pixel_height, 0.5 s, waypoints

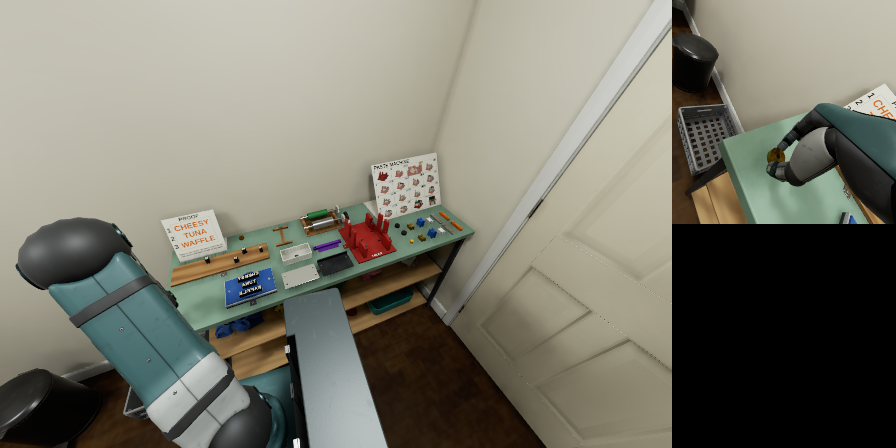R -565 753 363, 0 100 0, -77 0 63, 10, tips 15 29 124, 15 64 126, 6 44 66. Base. Head -105 41. Camera 797, 0 66 75, 100 0 0

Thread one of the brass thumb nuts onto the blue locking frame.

R197295074500521500490t500507499i501494498m500501498 B500500499
